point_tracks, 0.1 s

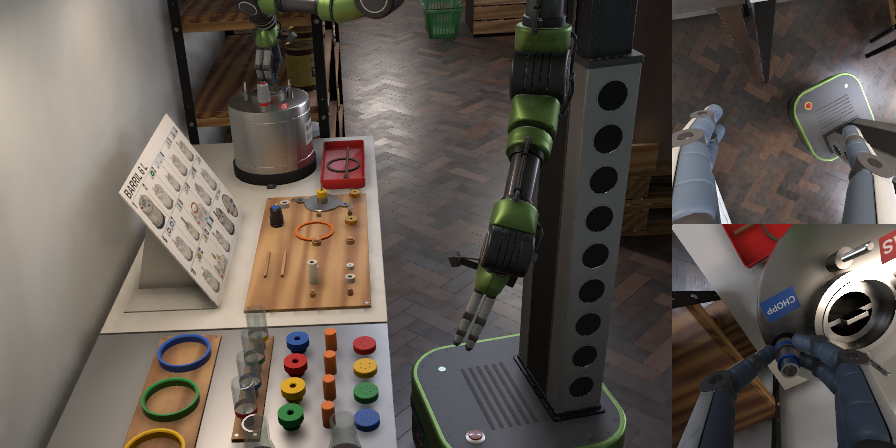R -175 -395 2125, 3 91 41, -38 39 -84, 17, tips 0 -16 145, 12 17 146, -12 19 146. L 258 169 1472, -20 74 65, 35 -56 75, 126, tips 0 75 145, 12 -74 147, -12 -74 147. Base. Camera 868, -6 -88 -47
0: (267.4, 32.5, 2.076)
1: (273.3, 75.7, 2.141)
2: (267.1, 78.9, 2.110)
3: (0.000, -0.016, 0.145)
4: (0.012, 0.017, 0.146)
5: (-0.012, 0.019, 0.146)
10: (493.9, 268.4, 1.394)
11: (481.0, 288.8, 1.526)
12: (463.8, 339.3, 1.417)
13: (0.000, 0.075, 0.145)
14: (0.012, -0.074, 0.147)
15: (-0.012, -0.074, 0.147)
base: (0.000, 0.000, 0.000)

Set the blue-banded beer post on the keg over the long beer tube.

0: (267.9, 32.6, 2.074)
1: (273.1, 76.4, 2.133)
2: (267.8, 78.2, 2.116)
3: (0.000, -0.005, 0.141)
4: (0.012, 0.009, 0.143)
5: (-0.012, 0.008, 0.142)
10: (494.0, 268.6, 1.394)
11: (481.0, 288.8, 1.526)
12: (463.9, 339.4, 1.417)
